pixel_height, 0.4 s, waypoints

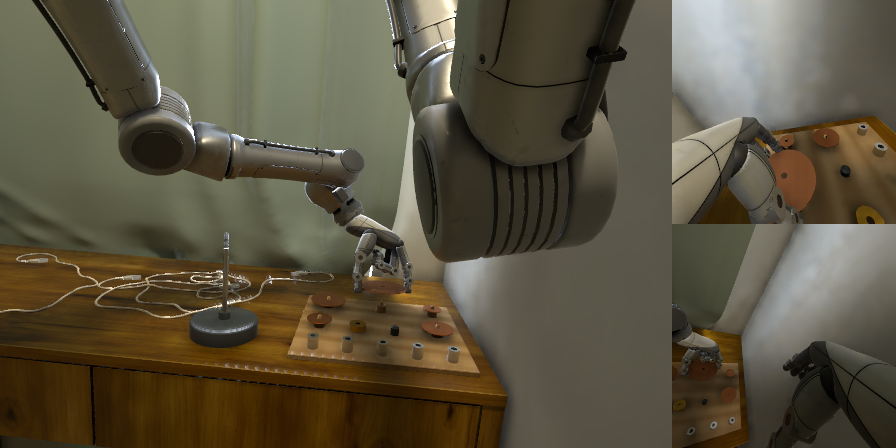R 181 -47 567, 0 100 0, 69 0 73, 104, tips 9 -10 133, 25 112 135, 7 113 135, -11 113 131. L 112 261 778, 8 93 -37, -98 -1 -22, 57, tips 10 -1 134, 16 -99 136, 7 -48 68, -11 -47 60. Camera 323, 1 18 98, 100 -7 0

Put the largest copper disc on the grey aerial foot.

R473119370500500500500 L341236163500532501484t500487501i500513501m500500500r500500500
